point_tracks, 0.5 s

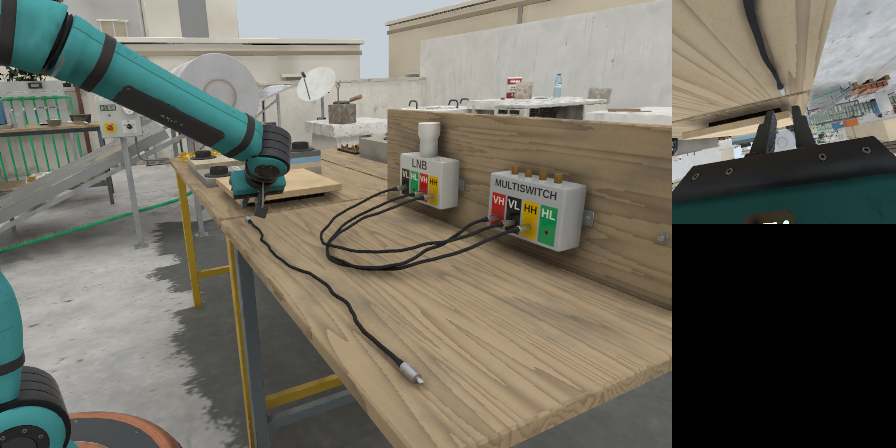R -200 -52 1056, -32 39 87, -90 15 -40, 23. Camera 317, -3 -95 -30
0: (258.7, 176.6, 0.952)
1: (258.7, 199.6, 1.065)
2: (241.0, 202.0, 1.048)

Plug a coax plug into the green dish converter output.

0: (258.0, 194.3, 0.972)
1: (258.3, 214.9, 1.084)
2: (240.8, 217.5, 1.067)
